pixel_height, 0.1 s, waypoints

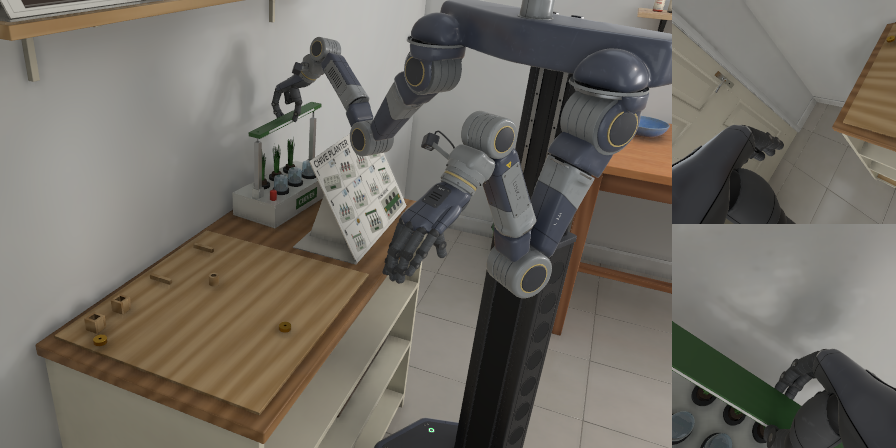R -118 548 1808, 0 100 0, -87 0 50, 35, tips 15 22 124, 24 71 125, 7 71 125, -10 42 56, -22 42 51. L 162 511 899, 0 100 0, 81 0 59, 96, tips 15 12 123, 21 -106 124, 4 -106 125, -13 -107 122, -28 -104 102. Base. Camera 835, 2 45 89, 100 -5 0

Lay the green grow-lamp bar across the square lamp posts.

R286115287500500500486t501519495i499490498m499491497r500500500l500500500 L416260324500500500500 B500500500
